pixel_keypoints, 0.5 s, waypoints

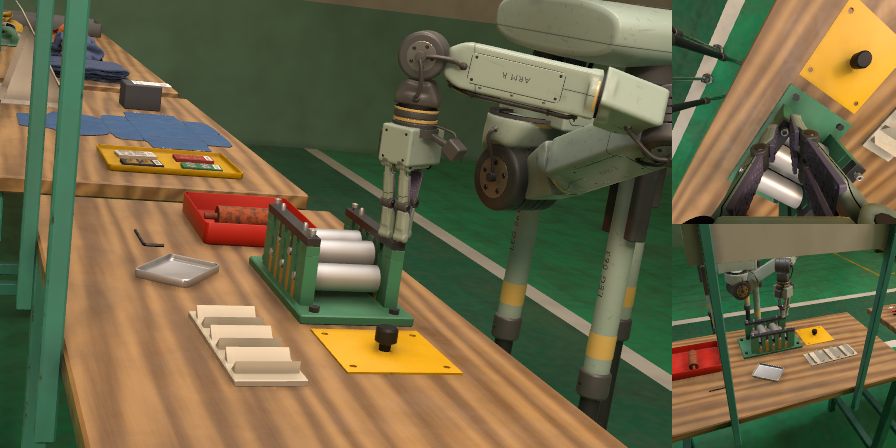R 92 3 1609, -13 97 22, -62 9 -78, 14. Base. Camera 474, 13 -97 -22

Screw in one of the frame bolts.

R574380500566500500558505500 B500500500
